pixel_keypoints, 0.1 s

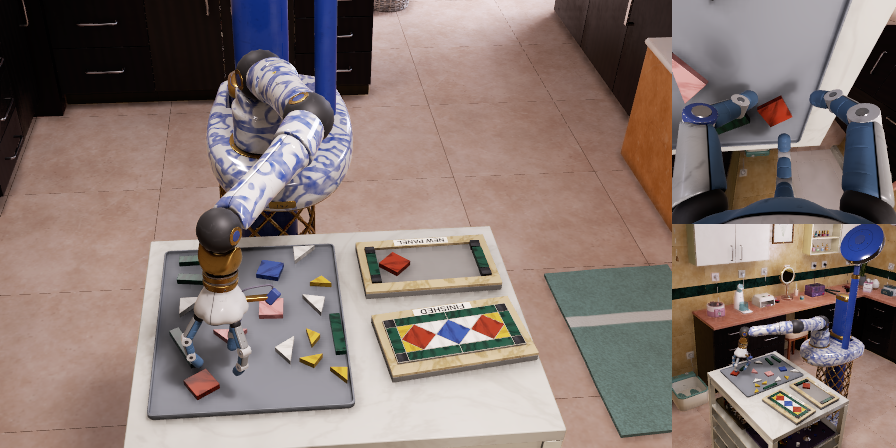R -199 234 1507, -4 89 45, -28 43 -86, 67, tips 0 -42 147, 36 21 147, -36 21 147. Base. Camera 2001, 1 -79 -61

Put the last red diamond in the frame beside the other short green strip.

R363637489373703489358748483t500500500i500501500m500500500 B500500500
